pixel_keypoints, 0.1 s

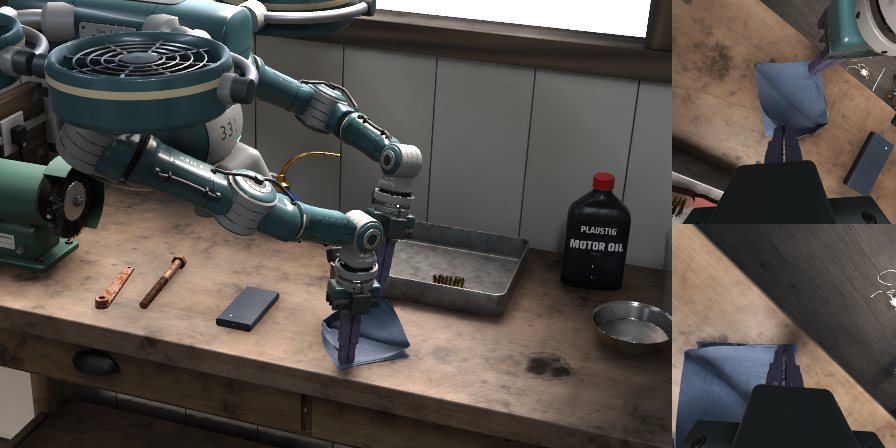R 17 222 1887, -9 92 39, -94 5 -33, 2. L 71 113 1972, -18 97 16, -92 -11 -37, 2. Camera 1861, 2 -91 -42

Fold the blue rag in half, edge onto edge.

R516578487517670490502674489 L555475495535573496549574498
